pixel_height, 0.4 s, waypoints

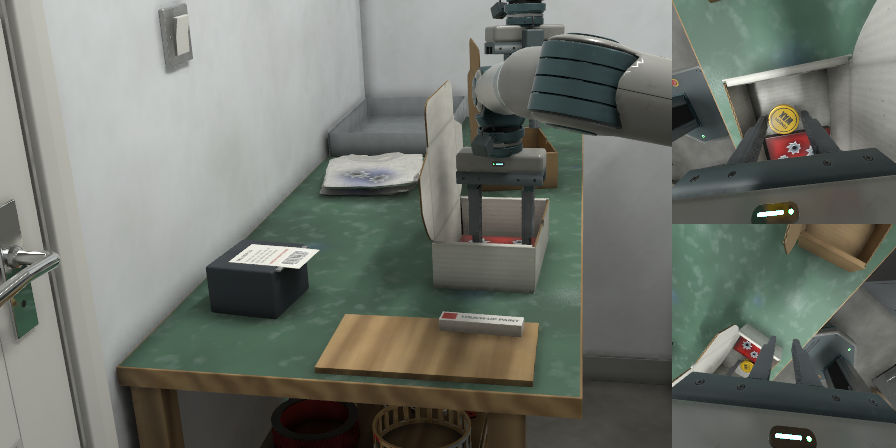R 305 361 1545, -4 99 -13, 98 7 21, 30. L 224 513 1308, 0 100 0, -94 0 34, 64. Base. Camera 543, -2 32 95, 100 7 0

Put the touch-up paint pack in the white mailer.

R523121182 L498205119500511500500 B500500500
